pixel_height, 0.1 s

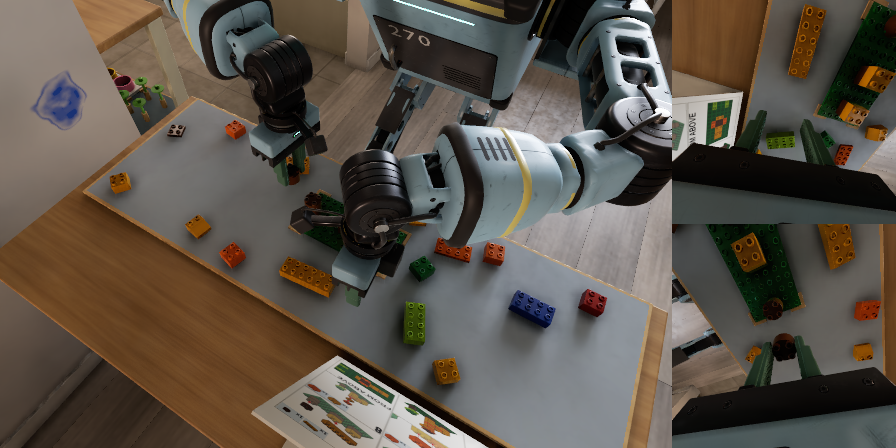R -75 550 491, 0 100 1, -64 1 -77, 30. L 43 552 277, 0 100 0, 44 0 90, 48. Base. Camera 660, 1 82 57, 100 -1 0

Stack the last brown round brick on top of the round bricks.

R305179101500490500470 L361281108500500500500
